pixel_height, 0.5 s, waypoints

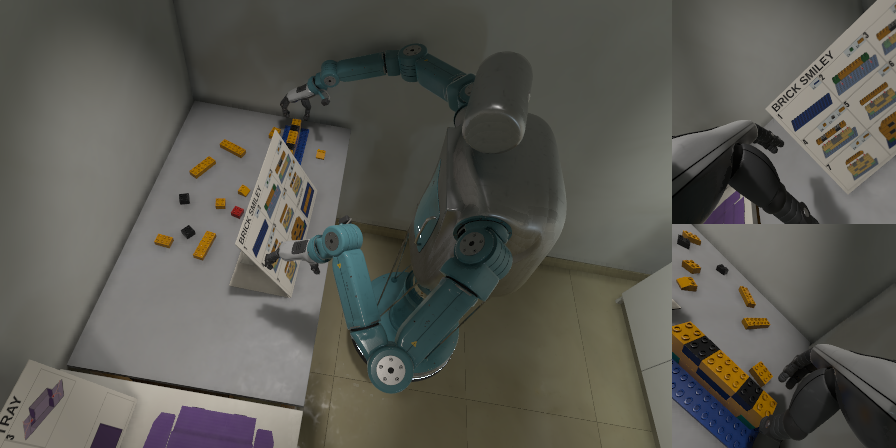R -24 1132 1224, -1 100 0, -99 -1 12, 52, tips 15 13 125, 21 80 125, 4 80 125. L 1 989 516, 0 100 0, 99 0 -16, 96, tips 15 12 123, 21 -106 124, 4 -106 125. Base. Camera 1232, 9 83 55, 99 -11 0

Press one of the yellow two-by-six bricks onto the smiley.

R295114100500500500499t500500500i500500500m500500500 L293266243 B556489585
